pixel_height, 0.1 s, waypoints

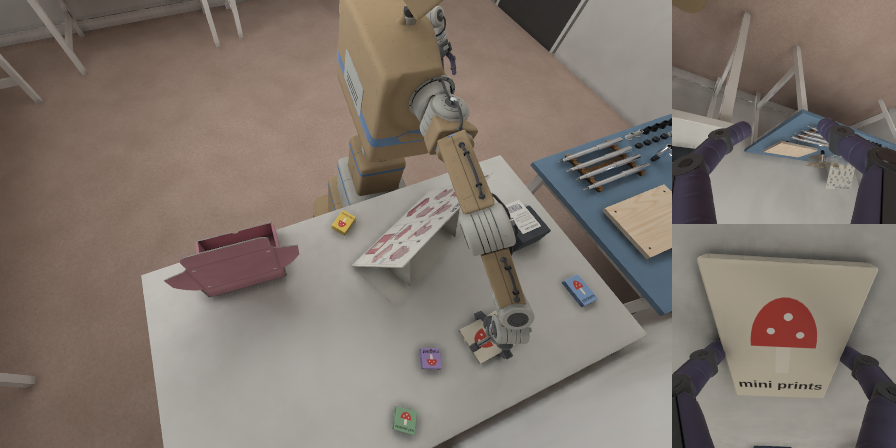R 482 1007 185, 25 96 12, -43 0 90, 100, tips 0 -59 146, 0 57 147. L 490 883 1183, 50 81 -31, 53 0 85, 59, tips 0 38 146, 0 -38 146. Base. Camera 1023, 2 88 48, 100 -2 0

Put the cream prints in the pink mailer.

R490334020500500500485t500520501i500469499 L449076140500500500499i500500500 B500500500
